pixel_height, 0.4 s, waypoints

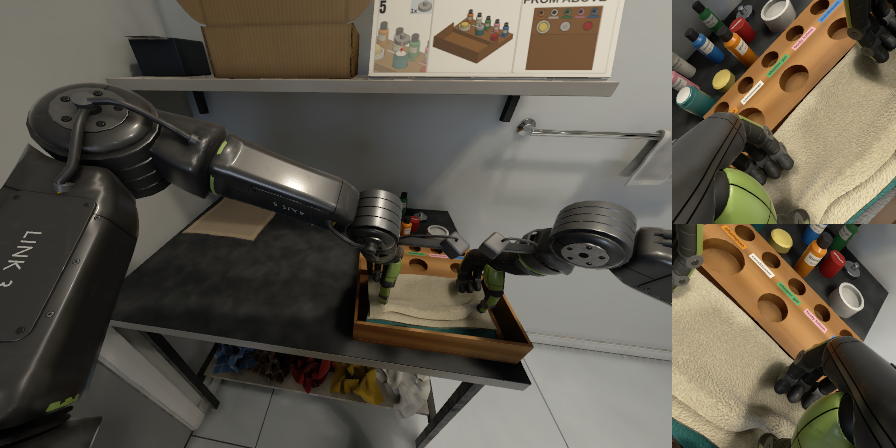R 273 377 281, -5 98 -17, -8 17 98, 37, tips 15 21 124, 21 73 125, 4 73 125, -13 72 122, -27 75 109. L 104 374 296, 0 98 -18, -38 -17 -91, 37, tips 15 -21 124, 21 -73 125, 4 -72 125, -13 -73 122, -28 -74 109. Base. Head 8 35. Camera 445, 0 58 81, 100 0 0

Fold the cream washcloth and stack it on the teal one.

R484274128500500500499t500500500i500500500m500500500r500500500l500500500 L390268130500500500499t500500500i500500501m500500500r500500500l500500500 B500500500 E500501
